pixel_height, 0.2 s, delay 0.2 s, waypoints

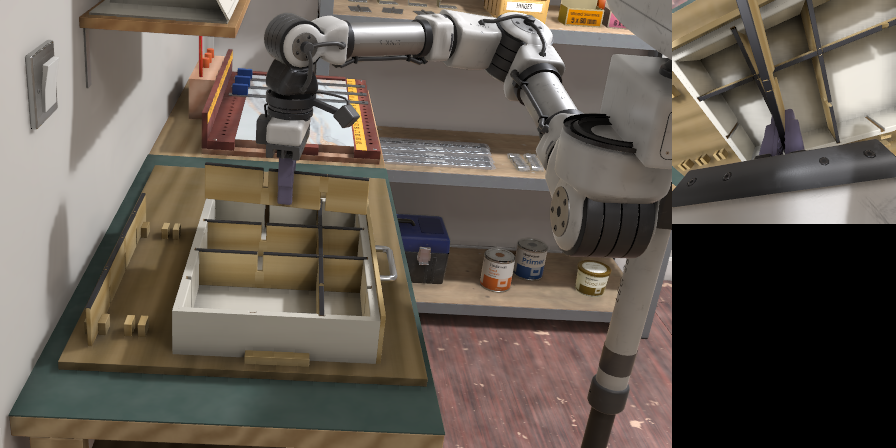R -39 467 1135, 0 100 0, -10 0 -100, 5. Base. Camera 602, 3 41 91, 100 -7 0

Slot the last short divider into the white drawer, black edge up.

R280227134500490500495 B500500500
